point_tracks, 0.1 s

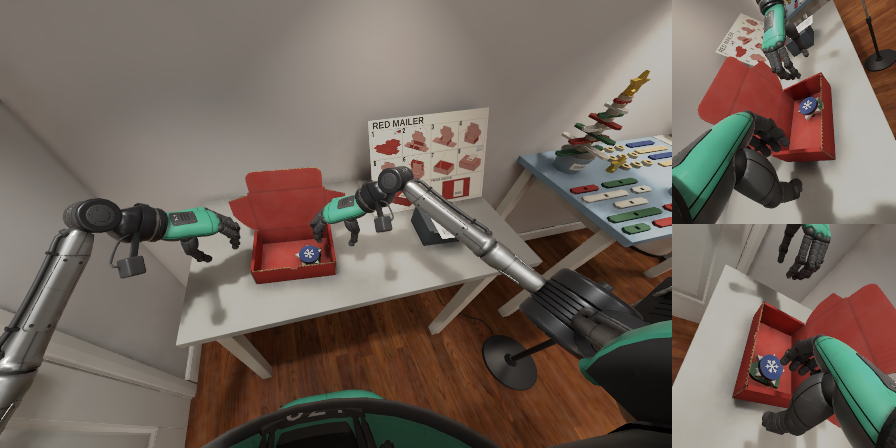R -1 39 611, -7 67 74, -99 -15 4, 66, tips 15 6 124, 21 87 125, 4 87 125, -13 88 122, -27 88 110. L -258 59 542, 4 58 82, -81 50 -31, 45, tips 15 -17 124, 21 -77 125, 4 -78 125, -13 -79 122, -27 -81 109. Base. Head -8 46. Camera 606, 1 -66 -75
0: (338.3, 203.9, 0.522)
1: (351.4, 241.1, 0.609)
2: (317.8, 235.9, 0.613)
3: (0.015, 0.006, 0.124)
4: (0.021, 0.087, 0.125)
5: (0.004, 0.087, 0.125)
6: (-0.013, 0.088, 0.122)
7: (-0.027, 0.088, 0.110)
10: (191.7, 217.5, 0.444)
11: (205.2, 257.3, 0.531)
12: (233.3, 241.7, 0.552)
13: (0.015, -0.017, 0.124)
14: (0.021, -0.077, 0.125)
15: (0.004, -0.078, 0.125)
16: (-0.013, -0.079, 0.122)
17: (-0.027, -0.081, 0.109)
base: (0.000, 0.000, 0.000)
head: (-0.140, 0.802)

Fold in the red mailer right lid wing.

0: (361.4, 197.5, 0.533)
1: (369.1, 235.5, 0.621)
2: (336.0, 229.8, 0.622)
7: (-0.028, 0.090, 0.109)
10: (226.2, 205.9, 0.478)
11: (230.0, 242.2, 0.569)
12: (258.3, 234.1, 0.583)
13: (0.015, -0.016, 0.124)
15: (0.004, -0.077, 0.125)
16: (-0.013, -0.078, 0.122)
17: (-0.027, -0.080, 0.109)
